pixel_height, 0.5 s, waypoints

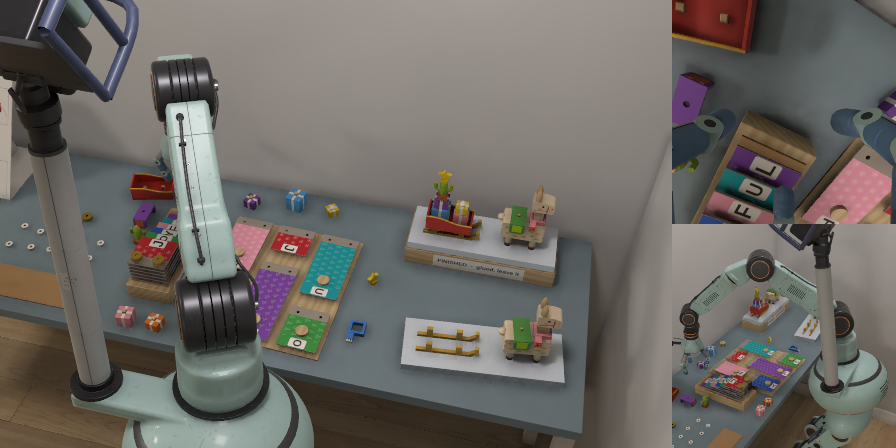R -351 1245 1428, -1 100 5, 96 3 -28, 79, tips 0 -48 147, 41 24 146, -41 24 147. Base. Camera 1354, 0 70 72, 100 1 0

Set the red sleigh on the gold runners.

R143172062503465499501t500500500i500500500m500500500
